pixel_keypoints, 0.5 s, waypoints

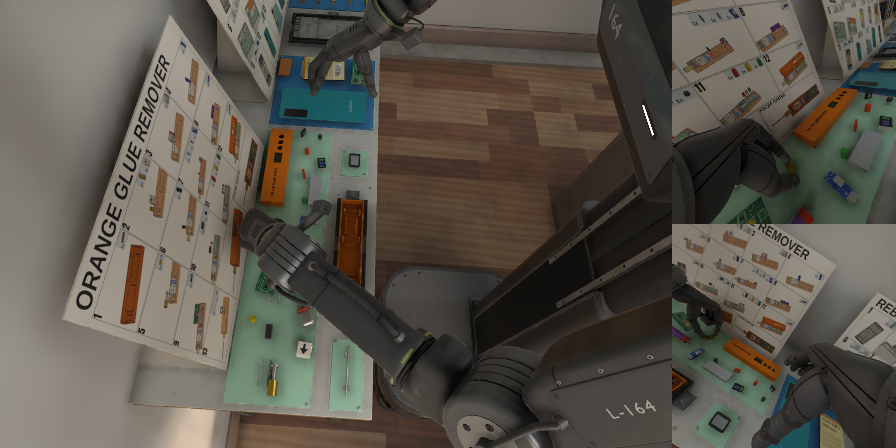R 13 -225 721, -4 63 78, -100 -7 1, 81, tips 13 -10 103, 18 89 104, 3 90 105, -11 90 102, -24 88 86. L -103 5 740, 18 8 98, 88 44 -20, 8, tips 13 -25 105, 13 -54 106, 5 -36 63, -8 -34 56, -18 -33 51. Base. Camera 687, 2 -45 -89

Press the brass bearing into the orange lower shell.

R511194499536303500477298499t500500500i500500500m500500500r500500500l500500500 L414494500445507501435499499t501488496i502513496m500500497r500500497l500500497 B500500500
